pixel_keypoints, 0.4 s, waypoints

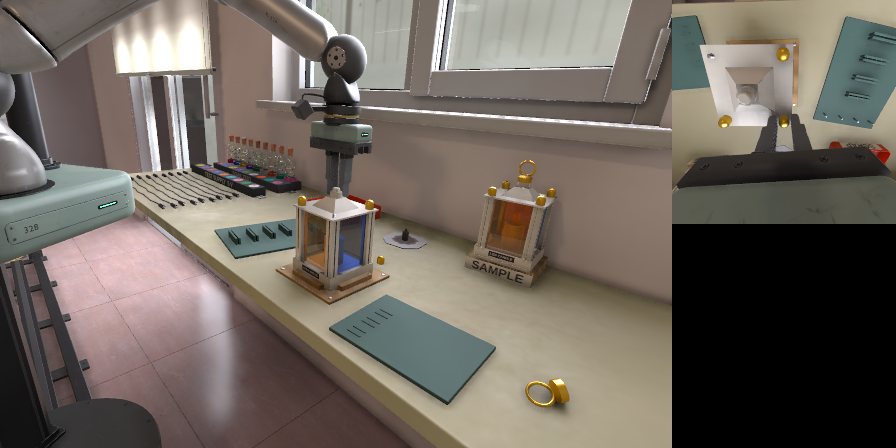R 3 -66 680, -4 94 33, -72 -26 64, 19. Base. Camera 1052, 5 -94 -33

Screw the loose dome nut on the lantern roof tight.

R504349502510447523491447479 B500500500
